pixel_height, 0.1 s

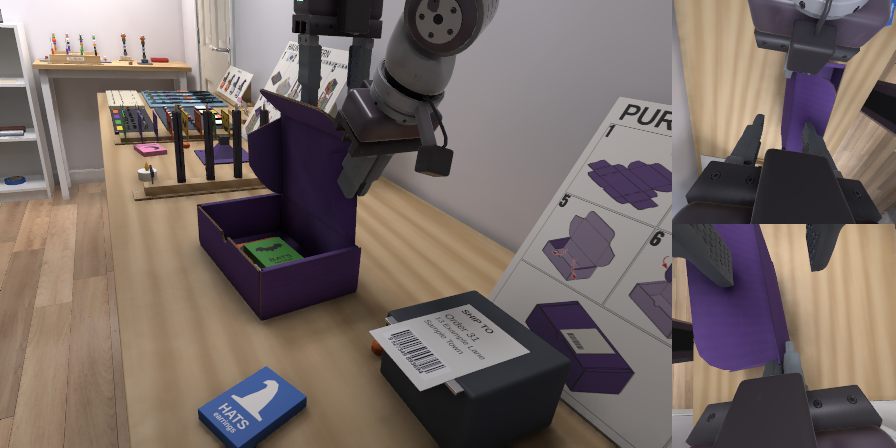R 33 171 514, -28 85 45, 86 0 52, 7. L 2 86 580, 0 100 0, -87 0 -48, 55. Base. Camera 318, 3 40 91, 100 -6 0

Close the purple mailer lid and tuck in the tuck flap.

R355181147500501500493 L326113213501500501500 B500500500
